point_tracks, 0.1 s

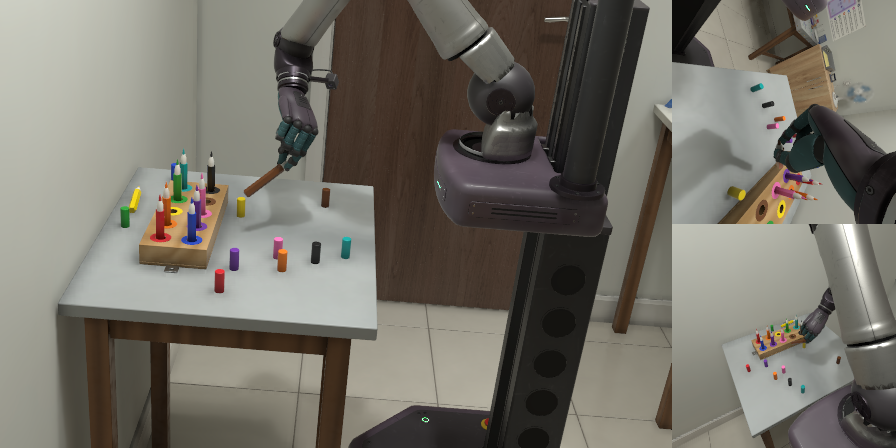R -96 -119 1722, -41 89 19, 53 40 -75, 1, tips 15 35 124, 16 57 126, 6 43 68, -10 41 60, -21 40 54. Base. Camera 790, 8 -90 -44
0: (310.4, 103.3, 1.699)
1: (282.6, 158.8, 1.729)
2: (287.8, 162.6, 1.714)
3: (0.015, 0.035, 0.124)
4: (0.016, 0.057, 0.126)
5: (0.006, 0.043, 0.068)
6: (-0.010, 0.041, 0.060)
7: (-0.021, 0.040, 0.054)
base: (0.000, 0.000, 0.000)

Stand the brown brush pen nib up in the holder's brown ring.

0: (280.6, 74.9, 1.649)
1: (266.1, 133.3, 1.706)
2: (266.6, 137.0, 1.688)
3: (0.015, 0.040, 0.123)
4: (0.016, 0.052, 0.124)
5: (0.006, 0.043, 0.067)
